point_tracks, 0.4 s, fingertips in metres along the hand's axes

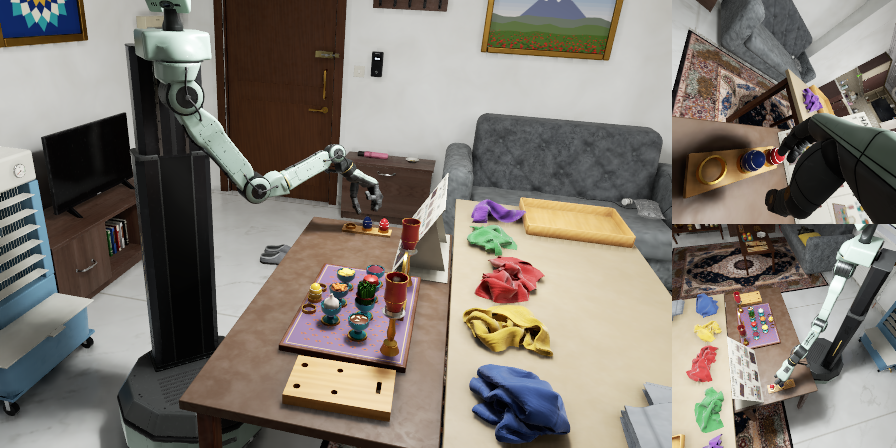R 122 -62 2089, 14 99 10, 86 -17 48, 54, tips 20 19 149, 31 93 150, 8 93 150, -13 48 79. Base. Camera 1642, 5 -92 -39
0: (361.6, 177.6, 2.077)
1: (357.7, 209.0, 2.071)
2: (373.2, 206.1, 2.107)
3 thumb: (0.020, 0.019, 0.149)
4 index: (0.031, 0.093, 0.150)
5 middle: (0.008, 0.093, 0.150)
6 ring: (-0.013, 0.048, 0.079)
base: (0.000, 0.000, 0.000)

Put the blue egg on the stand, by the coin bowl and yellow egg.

0: (362.8, 179.0, 2.108)
1: (360.3, 210.0, 2.101)
2: (374.4, 206.7, 2.143)
4 index: (0.031, 0.094, 0.150)
5 middle: (0.008, 0.092, 0.150)
6 ring: (-0.013, 0.049, 0.079)
